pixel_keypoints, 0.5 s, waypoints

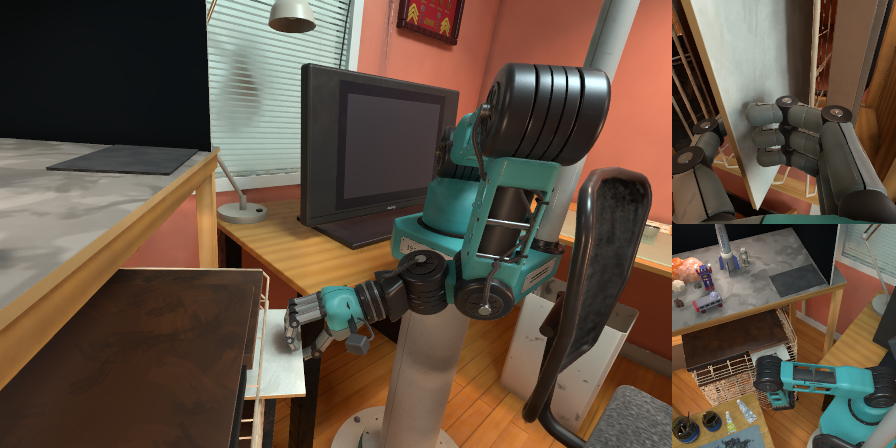R -82 161 487, -94 33 -4, -29 -88 -39, 14, tips 0 -44 120, 19 -15 98, 0 -15 99, -19 -15 98. Camera 405, 9 -94 -34

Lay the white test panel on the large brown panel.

R546616509474668507468645511t500499500i500500500m500500500r500500500
